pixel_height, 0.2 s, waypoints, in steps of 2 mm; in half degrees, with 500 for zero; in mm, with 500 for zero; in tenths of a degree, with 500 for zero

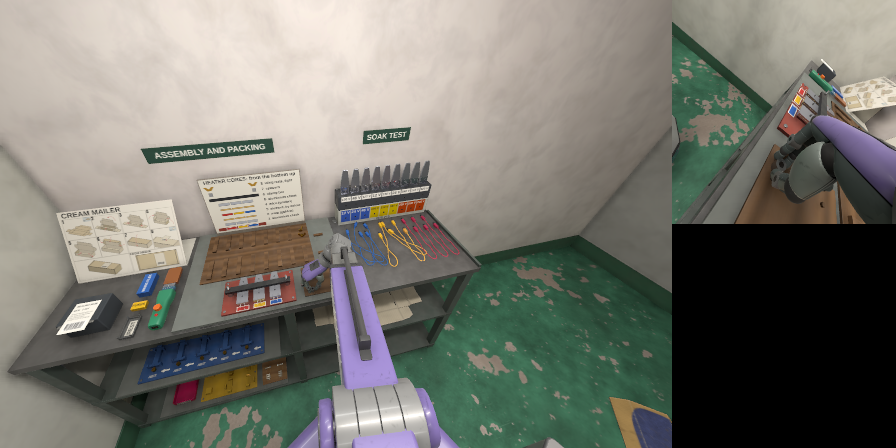R -92 785 574, -1 100 0, -97 0 -24, 10, tips 16 35 121, 23 61 123, 6 59 123, -8 30 74, -17 31 66. Base. Camera 1618, 0 62 78, 100 0 0

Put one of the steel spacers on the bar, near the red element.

R312287419500500500490t500506498i500498500m500496498r500498493l500500495 B500499500
